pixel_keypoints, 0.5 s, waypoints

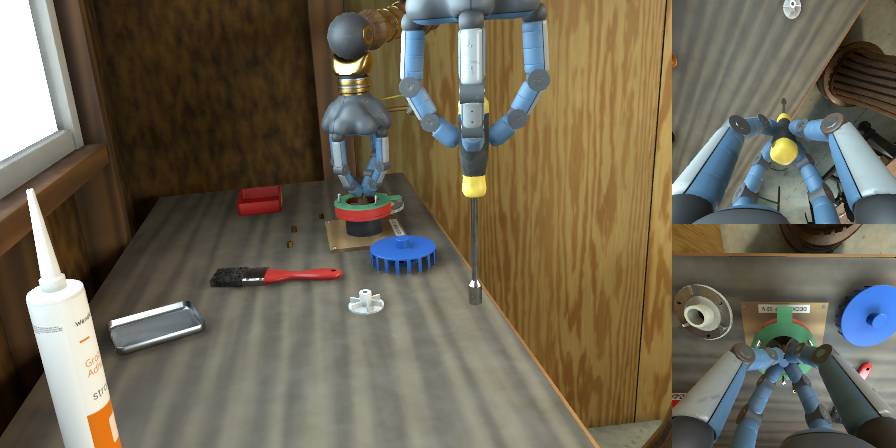R 50 -73 1250, 9 94 32, -65 30 -70, 9, tips 0 -14 178, 15 0 178, 0 14 178, -14 -1 178. L 141 -96 657, 8 94 32, 21 -33 92, 26, tips 0 23 177, 22 0 178, 0 -23 178, -21 0 178. Base. Camera 1383, -9 -94 -32

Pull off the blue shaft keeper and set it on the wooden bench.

R519336494527426492521430497t500521486i470499478m500469477r530501479 L635174500636353489636362510t501484491i484497492m500524486r515501493 B500500500
